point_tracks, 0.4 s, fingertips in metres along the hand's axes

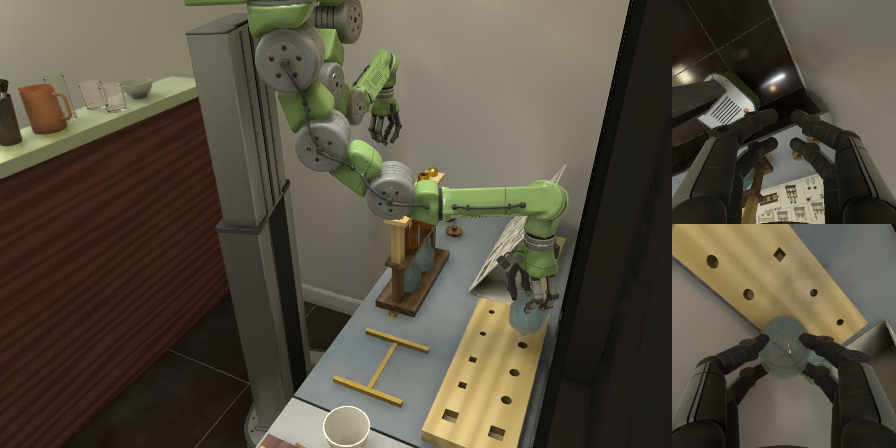R 434 171 1117, 7 86 50, -28 -47 84, 31, tips 19 -23 146, 18 24 146, -18 26 146, -18 -25 146. L 169 -292 1706, 6 86 51, 82 -33 46, 14, tips 18 15 147, 18 -15 147, -18 -15 146, -18 15 146. Base. Camera 878, -6 -86 -51
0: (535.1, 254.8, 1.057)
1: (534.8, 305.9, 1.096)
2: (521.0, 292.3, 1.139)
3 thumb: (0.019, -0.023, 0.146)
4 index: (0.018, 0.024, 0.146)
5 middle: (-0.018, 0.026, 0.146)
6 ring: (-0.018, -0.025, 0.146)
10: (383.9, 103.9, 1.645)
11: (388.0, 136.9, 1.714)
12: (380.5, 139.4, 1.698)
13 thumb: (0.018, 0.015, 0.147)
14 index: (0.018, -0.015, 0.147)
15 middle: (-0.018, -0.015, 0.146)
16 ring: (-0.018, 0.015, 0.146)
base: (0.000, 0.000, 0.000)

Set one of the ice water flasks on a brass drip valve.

0: (524.2, 210.5, 1.067)
1: (522.1, 260.9, 1.112)
2: (512.4, 252.6, 1.142)
3 thumb: (0.018, -0.004, 0.139)
4 index: (0.018, -0.005, 0.134)
5 middle: (-0.018, -0.003, 0.135)
6 ring: (-0.018, 0.005, 0.134)
10: (383.7, 103.9, 1.646)
11: (387.9, 136.9, 1.714)
12: (380.3, 139.4, 1.699)
16 ring: (-0.018, 0.015, 0.147)
